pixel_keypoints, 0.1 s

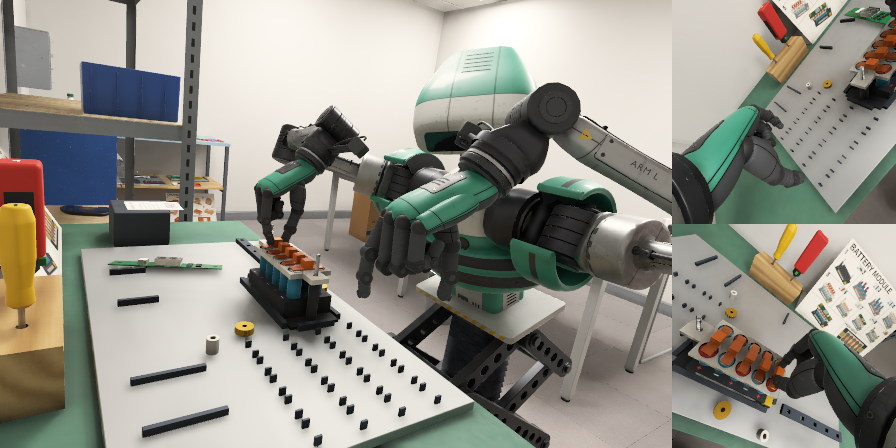R -102 22 733, -12 97 21, -84 1 -54, 4, tips 15 32 125, 16 58 126, 7 45 63, -10 43 56, -22 42 51. L 76 69 462, -13 97 23, 97 7 23, 53, tips 16 -1 125, 15 -93 125, 6 -43 74, -10 -41 66, -22 -39 59. Base. Camera 313, 13 -96 -24

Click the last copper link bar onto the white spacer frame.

R447415500446519499436519503t500501500i500499499m500500500r500500500l501499500 L586431500600596501535592499t500499500i500500500m500500500r500500500l500500500 B500500500
